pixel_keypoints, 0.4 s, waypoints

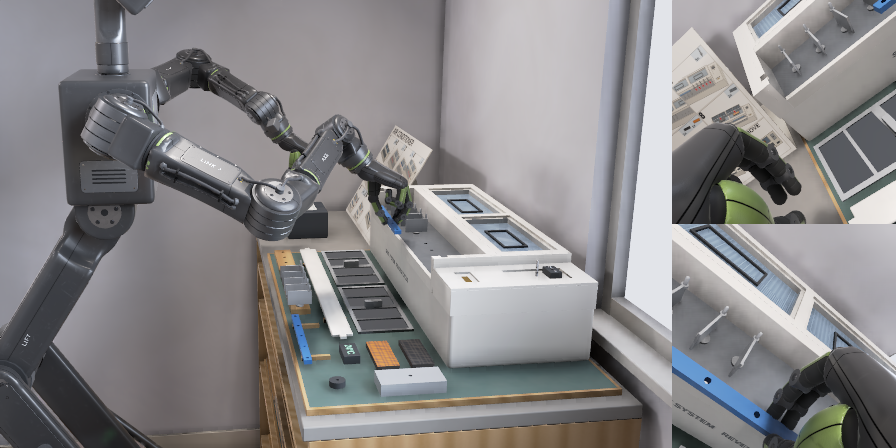R 116 -12 1795, 9 96 26, 98 -13 12, 9, tips 15 35 124, 23 58 125, 6 58 125, -10 43 56, -22 42 51. L -74 -90 2084, -1 97 26, -99 3 -15, 11, tips 15 -34 124, 23 -60 125, 6 -60 125, -10 -40 66, -21 -40 59. Base. Camera 639, 1 -97 -26

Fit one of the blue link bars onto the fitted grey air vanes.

R565383544565463545573461544t502519493i499490496m499491496r500500500l500500500 L469373499464445500473444499t500499500i500501500m500501500r500500500l500500500 B500500500
